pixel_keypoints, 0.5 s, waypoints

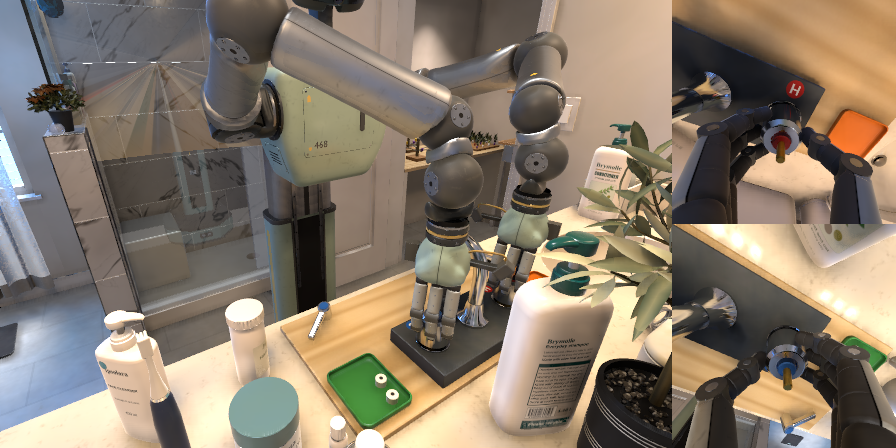R 163 154 576, 1 92 40, -41 37 -83, 41, tips 0 -27 145, 23 21 146, 0 32 147, -23 23 146. L 335 106 673, 0 91 41, 64 -32 70, 41, tips 0 27 145, 23 -22 146, 0 -32 147, -23 -22 146. Base. Camera 467, -1 -91 -41

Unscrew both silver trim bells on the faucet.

R604543501593626493601652508t500509498i500499500m500488498r500499499 L685496502670572499675592502t500491498i500501500m500510498r500500499 B500500500
